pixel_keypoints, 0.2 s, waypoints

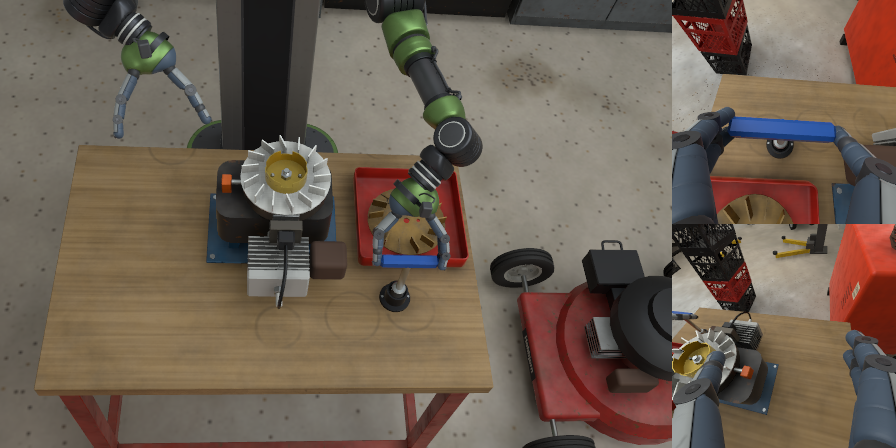R -299 -175 1241, 18 98 9, -95 19 -24, 126, tips 0 -75 145, 12 74 146, -12 74 146. L 137 66 1350, -6 97 25, -99 -4 -10, 104, tips 0 60 146, 12 -61 147, -12 -61 147. Base. Camera 1319, 10 -53 -84

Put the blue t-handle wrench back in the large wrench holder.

Rt500500500i500500500m500501499 L576461504542552505599555504t500468500i500527501m500529501 B500500500
